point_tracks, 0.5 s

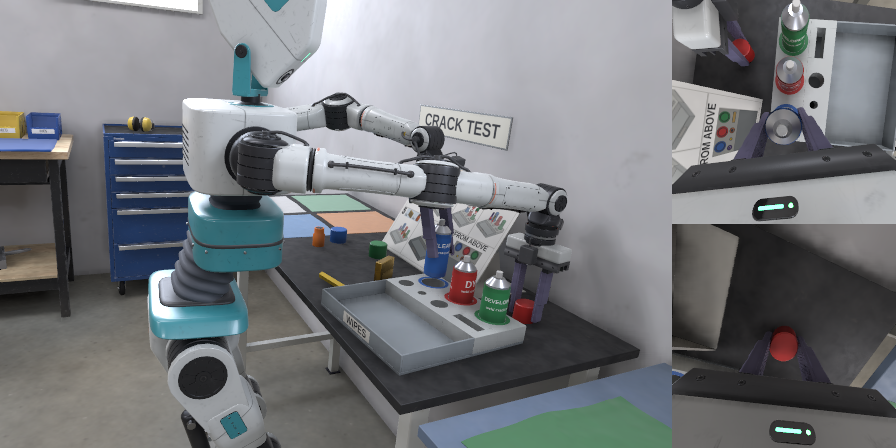R 425 196 1131, -8 96 27, 60 27 -75, 45. L 244 61 1170, 13 99 5, -74 13 -66, 51. Base. Camera 489, 8 -96 -28
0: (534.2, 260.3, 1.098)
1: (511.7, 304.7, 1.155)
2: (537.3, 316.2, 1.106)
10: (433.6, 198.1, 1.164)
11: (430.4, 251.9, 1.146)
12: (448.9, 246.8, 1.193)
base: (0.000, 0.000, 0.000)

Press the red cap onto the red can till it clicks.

0: (534.1, 260.1, 1.098)
1: (512.7, 305.1, 1.153)
2: (536.1, 315.6, 1.108)
10: (432.7, 202.4, 1.167)
11: (430.4, 256.0, 1.151)
12: (447.4, 251.1, 1.194)
